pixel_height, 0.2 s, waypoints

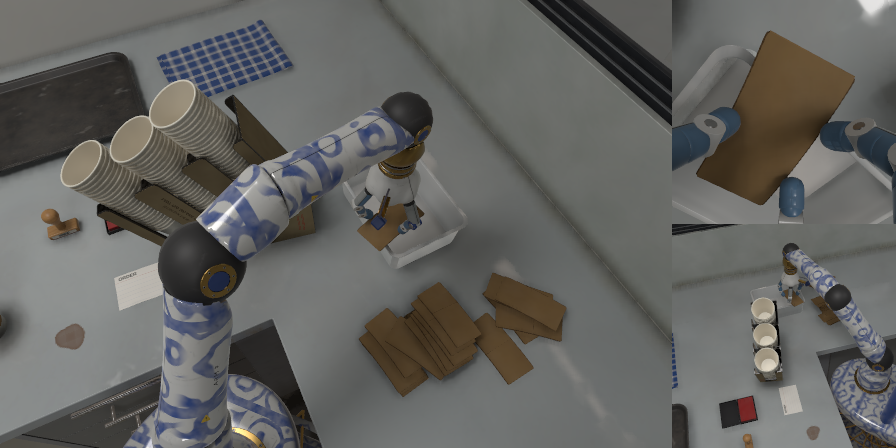R 77 702 446, -3 100 4, -66 -4 75, 55, tips 0 -41 147, 25 21 145, -25 21 145. Base. Camera 831, -2 86 52, 100 3 0

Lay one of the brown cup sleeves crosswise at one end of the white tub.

R399205127501525502485t500514497i495490497m504490498 B500500500
